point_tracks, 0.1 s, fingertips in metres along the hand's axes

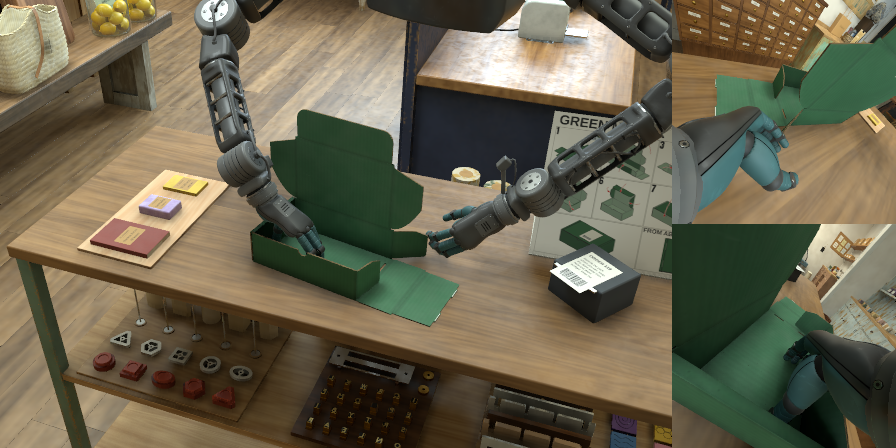R -82 63 1531, 2 82 57, 88 25 -40, 96, tips 15 -9 124, 21 100 125, 4 102 124, -12 102 122. L 217 6 1542, -51 3 86, 62 -67 40, 41, tips 15 -18 124, 20 -74 126, 4 -75 125, -12 -75 122. Base. Camera 1776, 1 -82 -57
0: (292.2, 204.6, 1.463)
1: (271.7, 245.8, 1.554)
2: (319.7, 261.0, 1.507)
3 thumb: (0.015, -0.009, 0.124)
4 index: (0.021, 0.100, 0.125)
5 middle: (0.004, 0.102, 0.124)
6 ring: (-0.012, 0.102, 0.122)
10: (478.4, 224.1, 1.439)
11: (447.4, 216.2, 1.554)
12: (430.9, 235.9, 1.530)
13 thumb: (0.015, -0.018, 0.124)
14 index: (0.020, -0.074, 0.126)
15 middle: (0.004, -0.075, 0.125)
16 ring: (-0.012, -0.075, 0.122)
base: (0.000, 0.000, 0.000)

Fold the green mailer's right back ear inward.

0: (291.9, 208.2, 1.474)
1: (274.6, 249.5, 1.563)
2: (316.4, 262.7, 1.523)
3 thumb: (0.015, -0.006, 0.125)
5 middle: (0.004, 0.102, 0.125)
10: (471.7, 230.3, 1.423)
11: (440.9, 221.7, 1.538)
12: (424.0, 241.8, 1.514)
13 thumb: (0.014, -0.018, 0.124)
14 index: (0.021, -0.075, 0.126)
15 middle: (0.004, -0.074, 0.125)
16 ring: (-0.012, -0.076, 0.122)
